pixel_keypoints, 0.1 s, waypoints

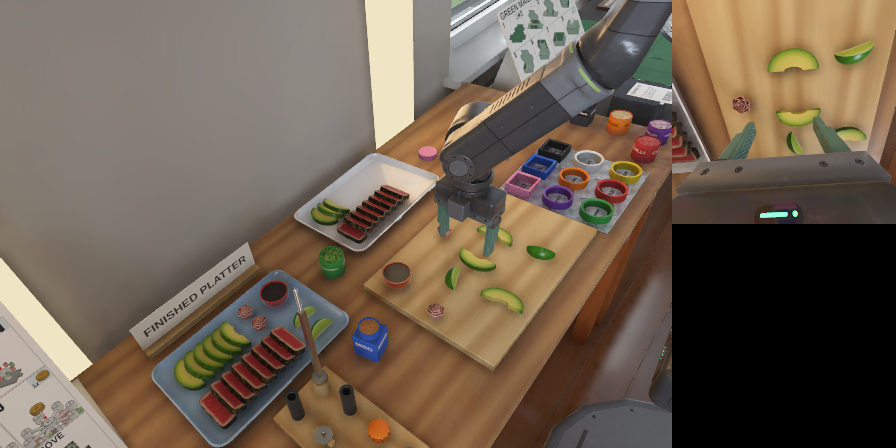R 239 26 870, 11 74 66, 72 40 -57, 83. Base. Camera 693, -12 -74 -67

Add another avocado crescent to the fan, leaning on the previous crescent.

R645454488616513491666548490 B501500500
